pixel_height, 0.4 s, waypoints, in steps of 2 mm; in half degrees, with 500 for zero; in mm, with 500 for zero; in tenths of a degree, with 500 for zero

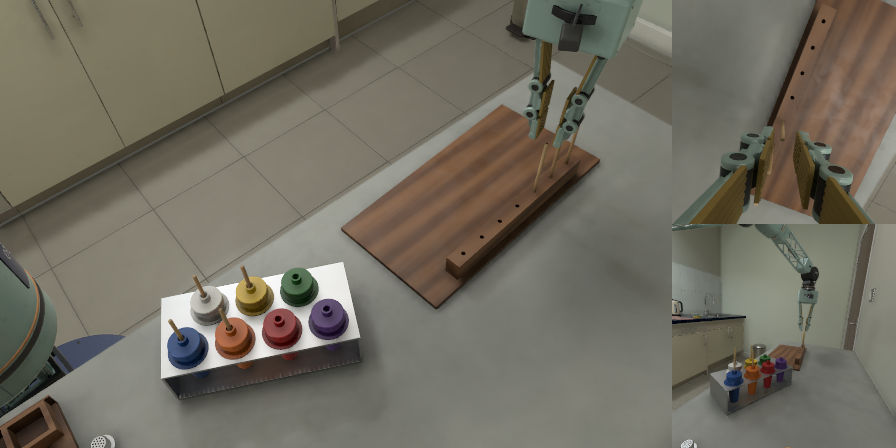R 268 634 660, -1 100 0, -83 -1 56, 24. Base. Camera 1633, -7 79 61, 100 9 0

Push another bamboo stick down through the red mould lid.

R544147475500500499500
